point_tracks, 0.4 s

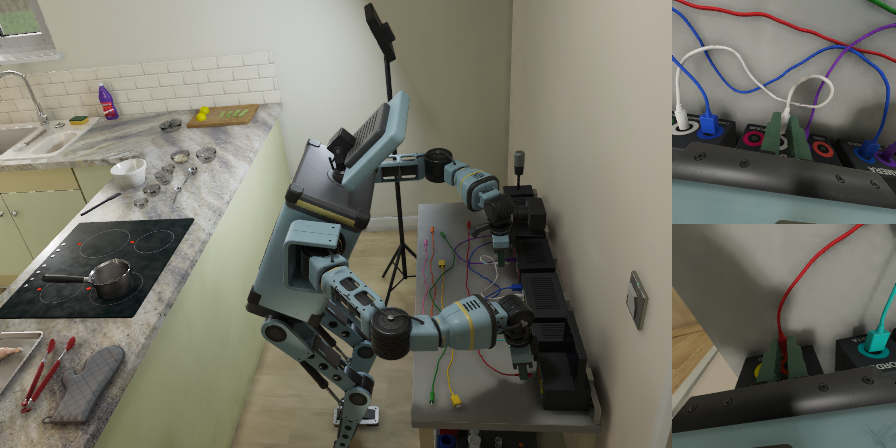R 489 388 1509, 26 82 50, 13 -55 83, 11. L 540 122 1889, 18 83 53, 17 -55 82, 11. Base. Camera 1239, -13 -84 -53
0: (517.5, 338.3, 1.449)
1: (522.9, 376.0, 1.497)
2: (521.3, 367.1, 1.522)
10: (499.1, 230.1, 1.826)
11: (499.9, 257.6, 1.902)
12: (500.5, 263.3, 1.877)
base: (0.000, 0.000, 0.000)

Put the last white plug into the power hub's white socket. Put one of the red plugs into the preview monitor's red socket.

0: (517.5, 338.4, 1.449)
1: (522.6, 374.6, 1.501)
2: (521.5, 368.7, 1.518)
10: (502.2, 233.5, 1.832)
11: (503.0, 261.8, 1.903)
12: (503.6, 265.5, 1.886)
